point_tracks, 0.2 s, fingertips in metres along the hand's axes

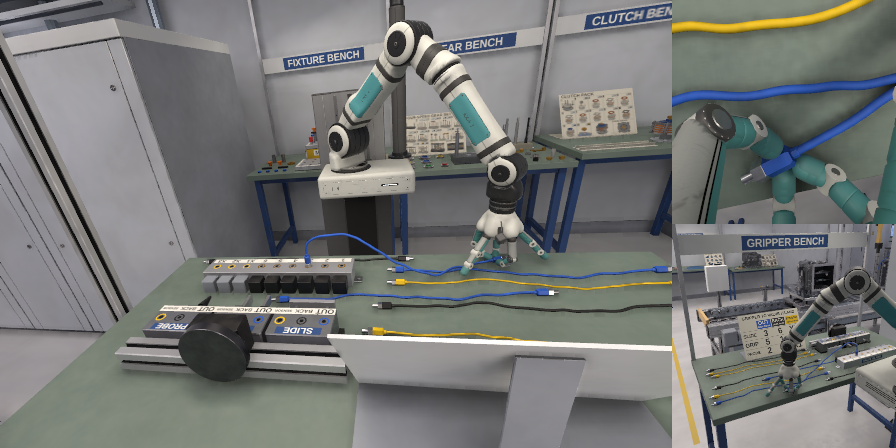R 428 100 819, 10 91 41, -18 -39 90, 13, tips 0 -15 134, 113 -36 129, 8 12 134, -8 12 134, -113 -36 129. Base. Camera 473, -11 -91 -41
0: (499.4, 219.6, 0.769)
1: (498.3, 263.4, 0.804)
2: (490.2, 257.3, 0.834)
3 thumb: (0.000, -0.015, 0.134)
4 index: (0.113, -0.036, 0.129)
5 middle: (0.008, 0.012, 0.134)
6 ring: (-0.008, 0.012, 0.134)
7 little: (-0.113, -0.036, 0.129)
base: (0.000, 0.000, 0.000)

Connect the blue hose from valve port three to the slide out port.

0: (499.4, 219.9, 0.770)
1: (498.2, 263.7, 0.804)
2: (490.1, 257.5, 0.834)
3 thumb: (0.000, -0.015, 0.133)
5 middle: (0.008, 0.012, 0.133)
6 ring: (-0.008, 0.013, 0.133)
